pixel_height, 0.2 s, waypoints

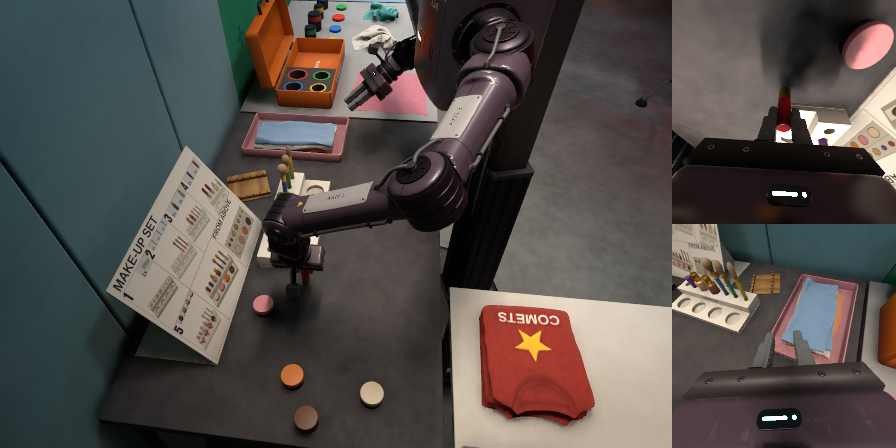R 20 793 1200, -78 57 -25, -30 1 95, 26. L -102 888 665, 5 93 37, -99 0 12, 19. Base. Camera 963, -2 74 67, 100 3 0

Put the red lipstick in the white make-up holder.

R350102170 L302261098500500500497 B500500500
